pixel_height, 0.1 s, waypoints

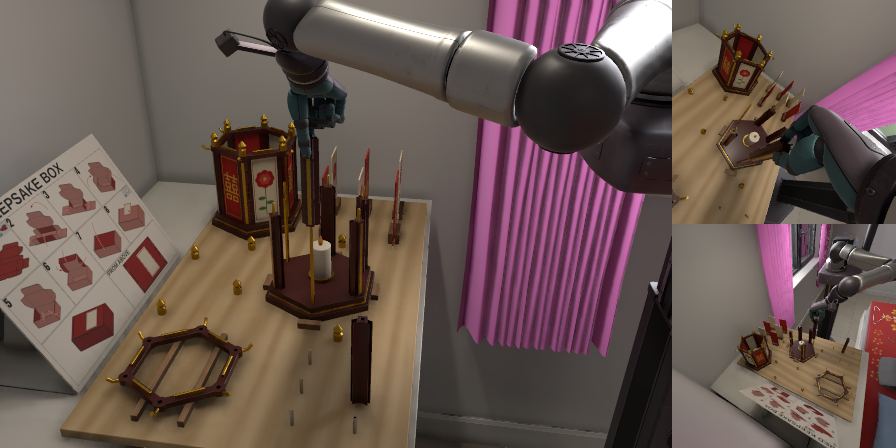R -43 358 906, 0 100 -2, 21 2 98, 4, tips 15 32 125, 16 56 126, 6 45 63, -10 42 57, -21 40 53. Base. Camera 696, 0 48 88, 100 0 0

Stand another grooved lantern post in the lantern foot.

R308154324500500500496t501509497i501491497m500500500r500500500l500501500 B499499500
